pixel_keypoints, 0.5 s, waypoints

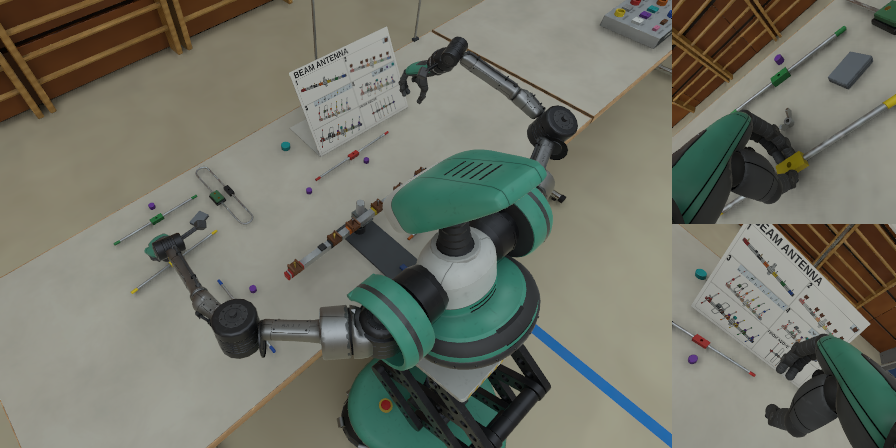R 239 -399 1417, 2 59 81, -67 -59 45, 39, tips 15 20 124, 23 74 125, 6 74 125, -10 40 66, -21 39 59. L -476 102 1343, 2 58 81, 71 57 -42, 13, tips 15 -33 124, 23 -61 126, 6 -61 125, -10 -40 63, -21 -39 56. Base. Camera 1157, -2 -59 -81

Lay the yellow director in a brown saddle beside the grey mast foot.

R580257500583315499567300501t499500500i500500500m500500500r500500500l500500500 L325512493340550496337544492t502481494i499511496m500510496r500500495l500499496 B500500500
